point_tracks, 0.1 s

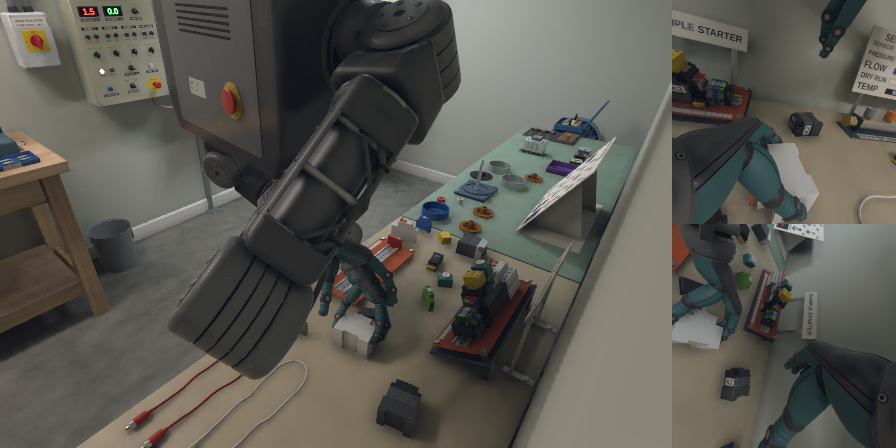R 35 142 686, 15 97 -21, 96 -9 27, 96, tips 15 -12 123, 21 106 124, 4 106 125, -13 107 122. L 44 237 861, -36 92 -17, -88 -26 41, 77, tips 16 0 125, 21 -92 125, 4 -93 125, -13 -93 121. Base. Camera 687, 2 -86 -51
0: (344.4, 237.0, 0.711)
1: (323.2, 308.2, 0.670)
2: (385.4, 298.6, 0.701)
3: (0.015, -0.012, 0.123)
4: (0.021, 0.106, 0.124)
5: (0.004, 0.106, 0.125)
6: (-0.013, 0.107, 0.122)
10: (373.3, 278.9, 0.882)
11: (335.7, 321.9, 0.881)
12: (375.0, 338.4, 0.841)
13: (0.016, 0.000, 0.125)
14: (0.021, -0.092, 0.125)
15: (0.004, -0.093, 0.125)
16: (-0.013, -0.093, 0.121)
base: (0.000, 0.000, 0.000)

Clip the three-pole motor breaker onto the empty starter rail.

0: (344.4, 237.0, 0.711)
1: (323.2, 308.1, 0.670)
2: (385.4, 298.5, 0.701)
10: (373.8, 272.5, 0.873)
11: (339.2, 317.2, 0.873)
12: (372.6, 331.1, 0.839)
13: (0.018, -0.048, 0.120)
14: (0.021, -0.060, 0.122)
15: (0.004, -0.076, 0.123)
16: (-0.012, -0.083, 0.121)
